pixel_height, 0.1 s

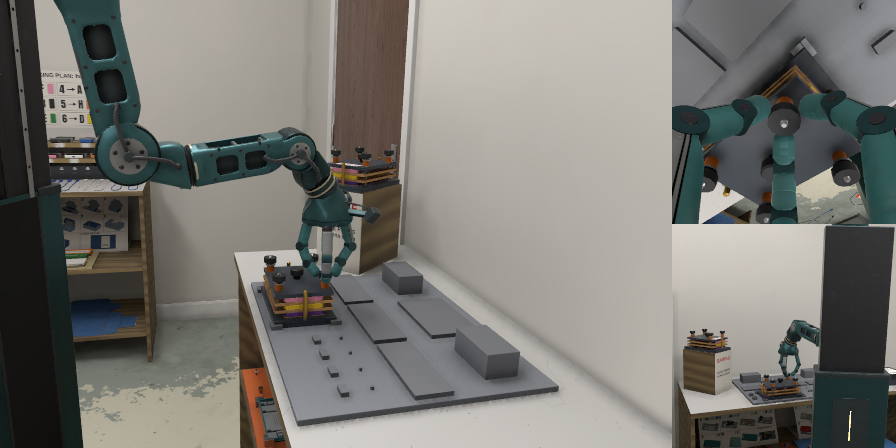R -9 325 950, 1 100 0, -84 1 -54, 26, tips 0 -21 152, 20 11 152, -18 10 151. Base. Camera 425, 1 24 97, 100 -3 0

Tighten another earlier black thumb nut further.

R324270100500500500503t500499500i502500501m499500500 B500500500
